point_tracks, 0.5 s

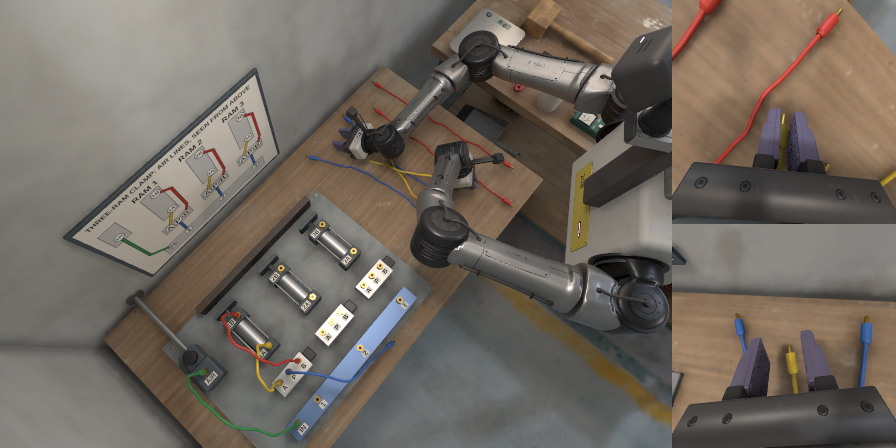R 16 -254 1249, -73 -17 66, 44 -85 28, 36. L 399 -123 1230, 53 33 78, -14 94 -30, 12. Base. Camera 1170, 0 -31 -95
0: (371.9, 140.5, 1.171)
1: (336.3, 146.3, 1.242)
2: (344.4, 131.6, 1.257)
10: (457.3, 163.9, 1.136)
11: (469.0, 186.5, 1.225)
12: (469.5, 176.8, 1.235)
base: (0.000, 0.000, 0.000)

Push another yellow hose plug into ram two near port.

0: (371.7, 142.5, 1.193)
1: (337.8, 146.7, 1.266)
2: (343.0, 136.5, 1.277)
10: (457.3, 163.9, 1.136)
11: (469.2, 184.7, 1.227)
12: (469.4, 178.5, 1.233)
